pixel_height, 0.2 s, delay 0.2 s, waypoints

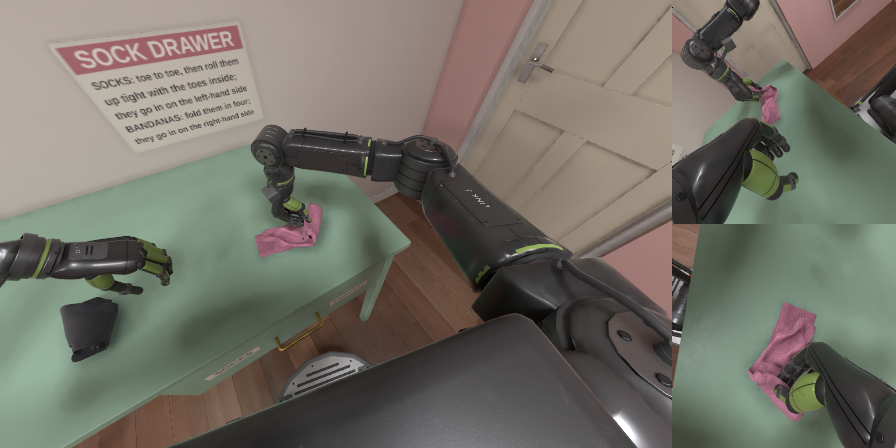R -80 475 382, 64 76 3, -76 65 -5, 1, tips 16 41 123, 19 58 126, 3 56 125, -13 50 122, -27 52 110. L -369 425 179, 0 100 1, -87 1 -49, 31, tips 15 -24 124, 21 -70 125, 4 -70 125, -12 -70 122, -28 -73 109. Base. Head -18 52. Camera 721, 0 79 61, 100 0 0

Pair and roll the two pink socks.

R299226224503491473499t502529485i500480491m501492495r500501500l500501500 L149283296500500500501t500500500i500500500m500500500l500500500 B500500500
